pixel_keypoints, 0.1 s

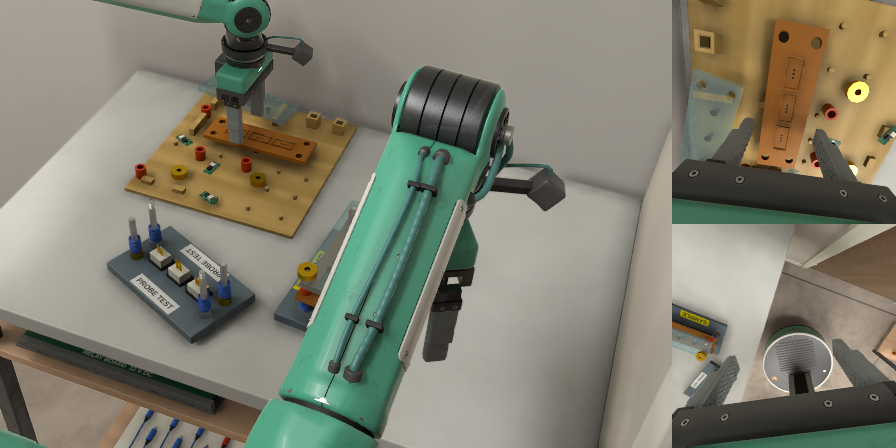R 79 70 836, -5 73 68, 15 68 -72, 110. L -143 -164 1433, -4 73 68, -35 63 -70, 71. Base. Camera 917, 5 -73 -68

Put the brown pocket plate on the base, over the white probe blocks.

R598468500 L409267509 B500500500
